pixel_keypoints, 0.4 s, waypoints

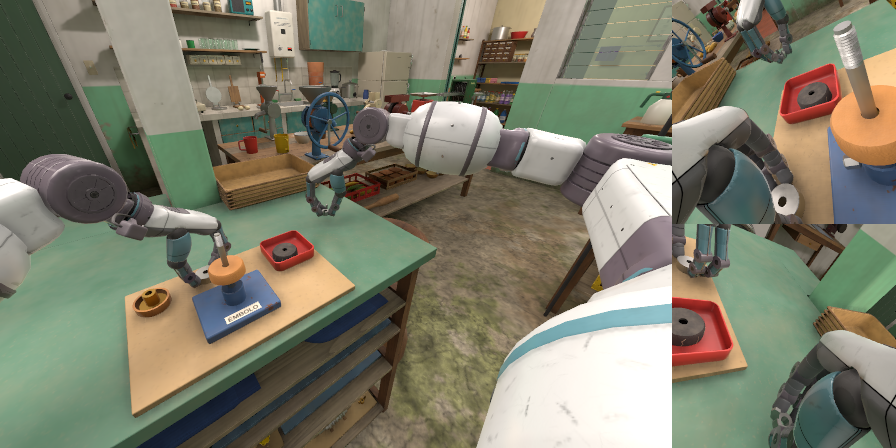R -29 -41 714, 0 85 53, -98 -10 16, 10, tips 21 41 153, 30 74 154, 6 70 154. L -269 94 530, 0 85 52, -47 46 -76, 35, tips 21 -28 154, 30 -84 155, 6 -84 154. Base. Camera 392, 0 -85 -52

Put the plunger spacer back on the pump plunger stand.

R488415500492477501486476499t503514496i499489496m500497499 L353489495362572508378556484t501488498i500506498m500504499 B500500500
